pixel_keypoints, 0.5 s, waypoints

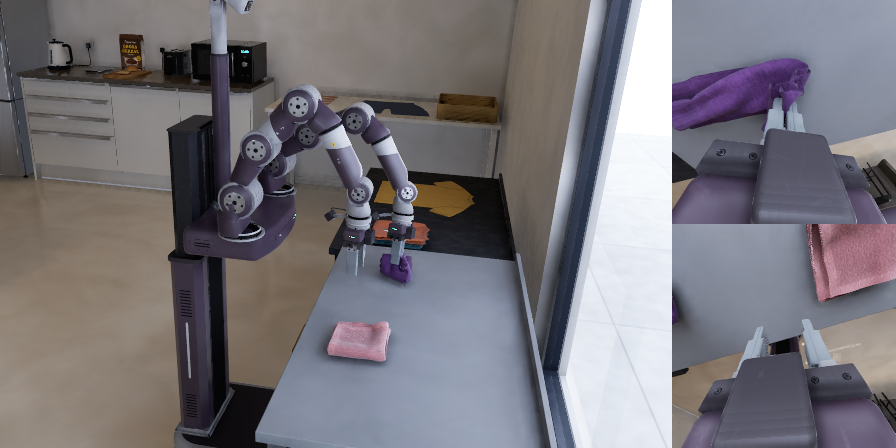R 54 118 1744, -5 93 37, -34 34 -88, 50. L 193 116 2014, -12 97 19, -46 11 -88, 8. Base. Camera 1723, 4 -93 -37

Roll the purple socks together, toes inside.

R521502500 L566500526560554509562554520 B500500500
